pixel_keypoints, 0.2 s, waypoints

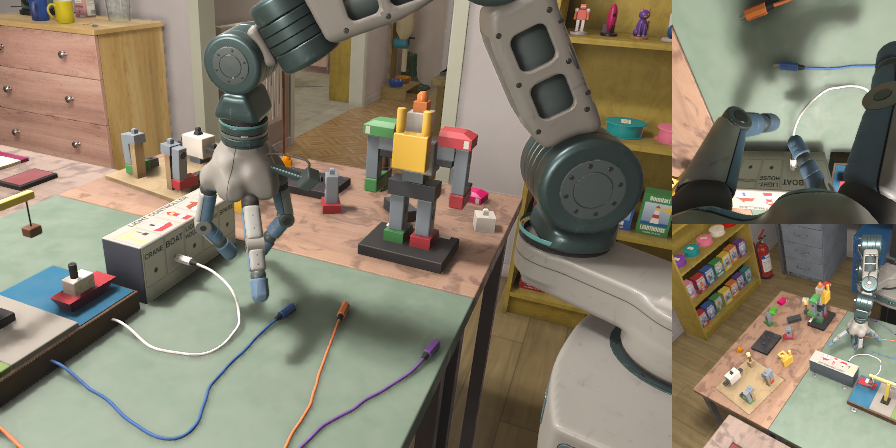R -125 31 821, -7 85 52, -96 8 -26, 21, tips 0 -20 157, 124 0 138, 0 20 157, -124 0 138. Base. Camera 460, 3 -91 -41

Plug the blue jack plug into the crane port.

R415421499434538495401539502t500500500i500500501m500500500r500500500 B500500500
